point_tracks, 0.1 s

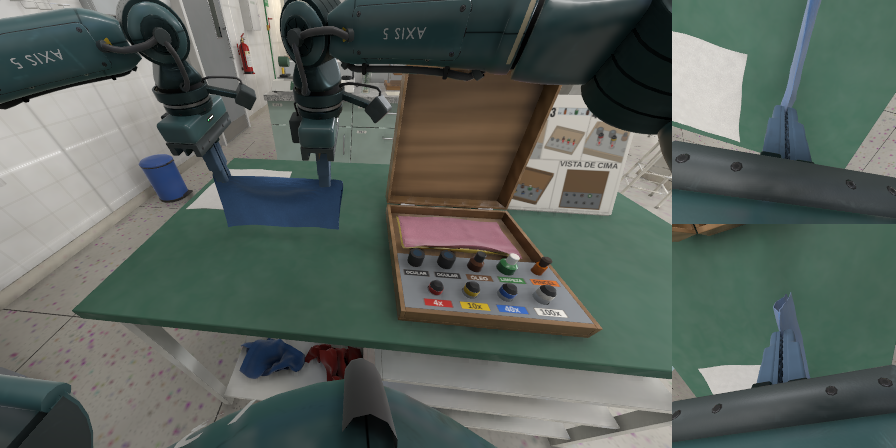R -20 -84 413, 2 65 76, -8 75 -65, 2. L -216 -95 426, 0 65 76, -9 76 -65, 2. Base. Head 6 40. Camera 1182, 0 -77 -64
0: (319.3, 110.2, 0.323)
1: (324.6, 173.9, 0.420)
2: (323.3, 181.3, 0.406)
10: (190.0, 107.2, 0.335)
11: (218.8, 176.6, 0.419)
12: (223.7, 169.6, 0.433)
base: (0.000, 0.000, 0.000)
head: (0.098, 0.700)

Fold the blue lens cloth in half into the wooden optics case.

0: (319.2, 110.3, 0.323)
1: (324.5, 174.3, 0.420)
2: (323.3, 181.0, 0.407)
10: (189.8, 107.5, 0.335)
11: (218.9, 176.5, 0.420)
12: (223.3, 170.0, 0.433)
base: (0.002, -0.028, 0.000)
